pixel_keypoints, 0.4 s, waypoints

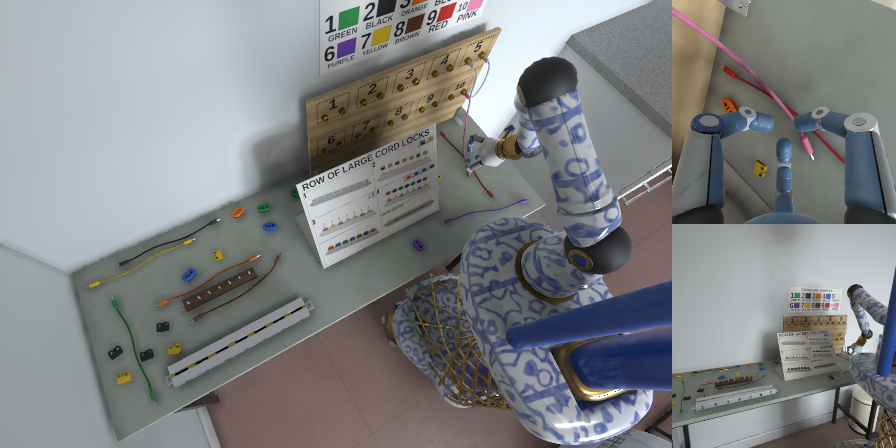R 455 -227 1193, -26 -5 96, 37 92 15, 26, tips 0 -21 132, 18 10 132, -18 10 132. Base. Camera 1016, 4 -41 -91

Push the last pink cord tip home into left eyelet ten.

R654401529628395524631414526i501501500m500500500 B500500500
